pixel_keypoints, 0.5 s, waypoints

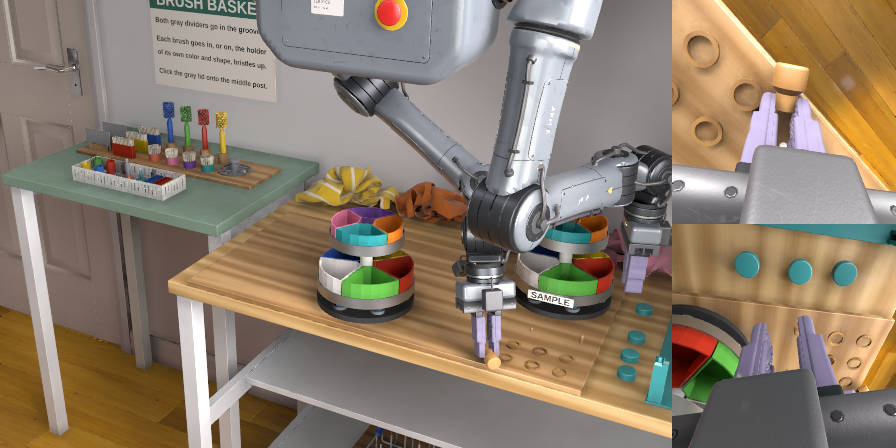R 521 100 1464, -1 91 41, -17 40 -90, 24. L 266 220 1470, 5 99 13, -98 7 -16, 15. Base. Camera 830, 1 -91 -41

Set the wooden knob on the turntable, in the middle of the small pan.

R801429486788515492798537480 L640540521640641512651639512
